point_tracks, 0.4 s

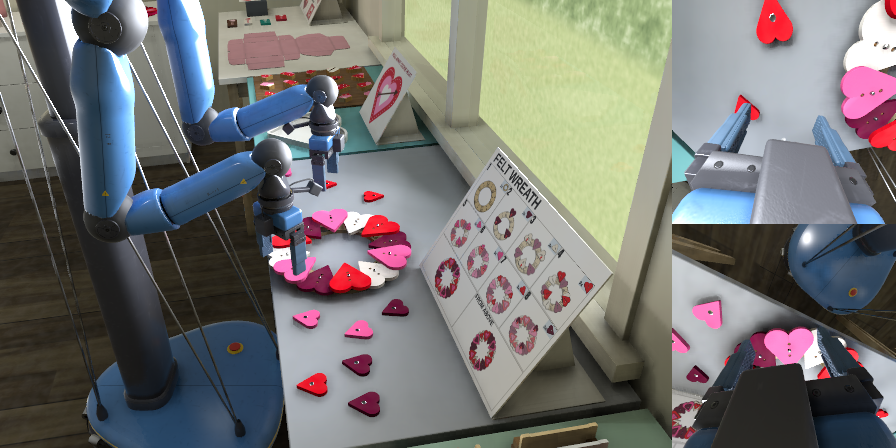R -109 69 1271, 4 85 52, -72 -34 61, 90. L -24 -118 1569, 4 85 52, -30 51 -81, 90. Base. Camera 795, -4 -85 -53
0: (275.9, 206.1, 1.208)
1: (299.7, 267.5, 1.237)
2: (263.8, 247.3, 1.305)
10: (323.2, 131.7, 1.506)
11: (318.5, 186.1, 1.524)
12: (332.3, 166.4, 1.613)
base: (0.000, 0.000, 0.000)

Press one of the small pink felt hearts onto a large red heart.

0: (275.2, 206.8, 1.206)
1: (299.2, 268.2, 1.236)
2: (263.2, 247.8, 1.303)
10: (322.9, 131.7, 1.504)
11: (318.3, 186.2, 1.523)
12: (332.1, 166.3, 1.612)
base: (-0.026, -0.056, 0.093)
